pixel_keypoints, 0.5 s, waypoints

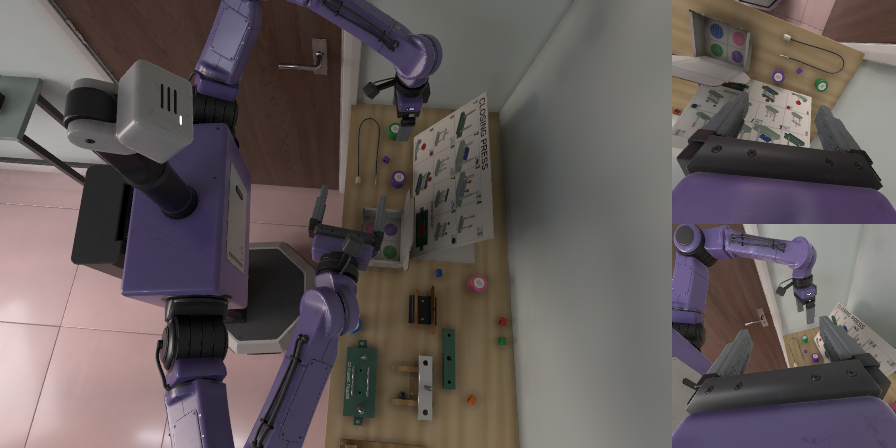R 30 -44 705, 19 -85 49, 98 19 -6, 94. L 158 -258 965, 0 32 95, -4 -95 32, 94. Base. Camera 1177, 0 -32 -95

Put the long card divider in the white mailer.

R502553500485454500547472500 L572295499561313499566373499 B501500516
